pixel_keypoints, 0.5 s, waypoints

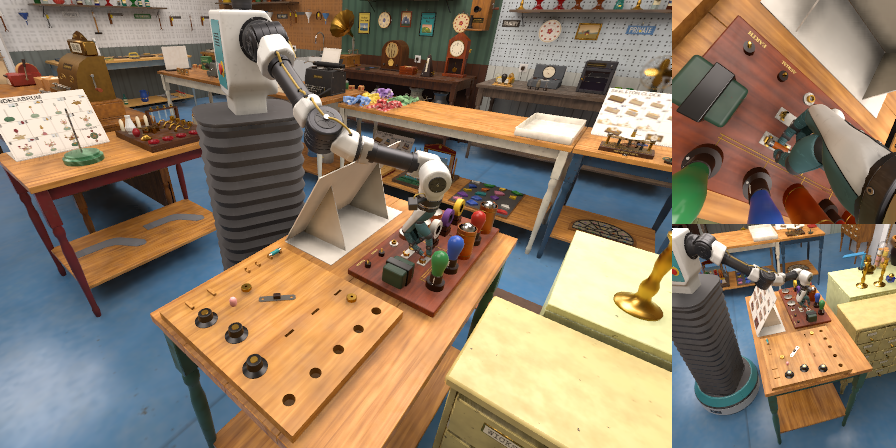R 253 79 980, 40 90 18, -65 14 75, 1, tips 15 35 124, 16 56 125, 6 45 63, -10 42 56, -22 42 51. Base. Camera 597, 1 -86 -51

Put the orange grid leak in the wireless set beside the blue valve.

R572486504588542507585543500t501511496i501492497m500500500r500500500l500500500 B500500500
